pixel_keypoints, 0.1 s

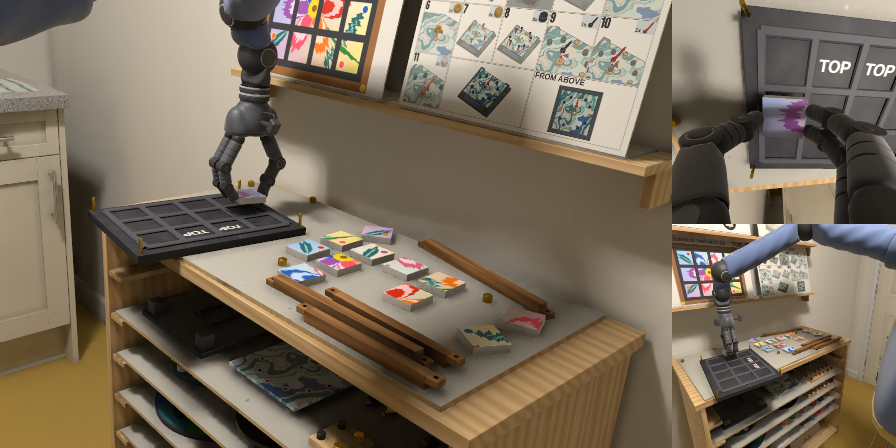R -179 -71 1445, -12 95 30, -80 9 -59, 53, tips 0 -38 176, 15 37 178, -15 37 178. Base. Camera 493, 7 -94 -33

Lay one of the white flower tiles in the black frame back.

R416360501423446498398448504t500513497i500491498m500490498 B500500500
